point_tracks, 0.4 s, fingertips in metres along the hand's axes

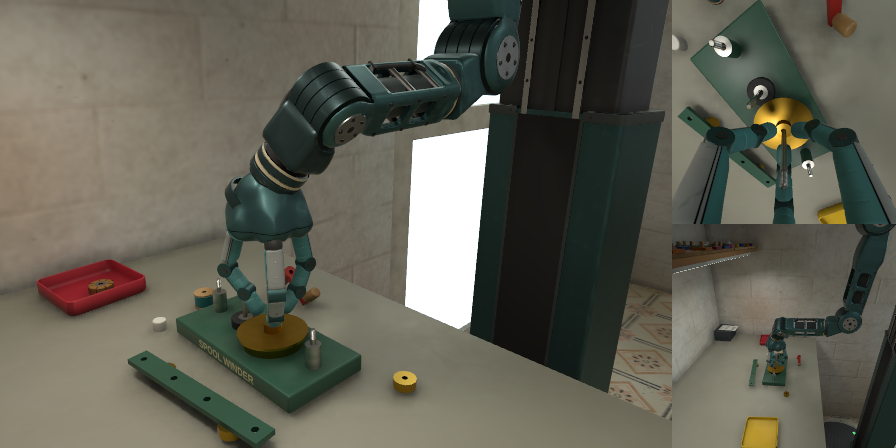R -74 97 582, 0 95 31, 96 9 -27, 21, tips 0 -19 150, 16 9 151, -17 10 151. Base. Camera 340, 0 -95 -31
0: (267.3, 207.3, 0.545)
1: (255.1, 303.8, 0.588)
2: (287.7, 308.6, 0.577)
3 thumb: (0.000, -0.019, 0.150)
4 index: (0.016, 0.009, 0.151)
5 middle: (-0.017, 0.010, 0.151)
base: (0.000, 0.000, 0.000)

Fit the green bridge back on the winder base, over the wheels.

0: (262.7, 130.3, 0.519)
1: (245.7, 236.6, 0.563)
2: (289.2, 241.4, 0.549)
3 thumb: (0.000, -0.026, 0.152)
4 index: (0.022, 0.013, 0.152)
5 middle: (-0.023, 0.013, 0.152)
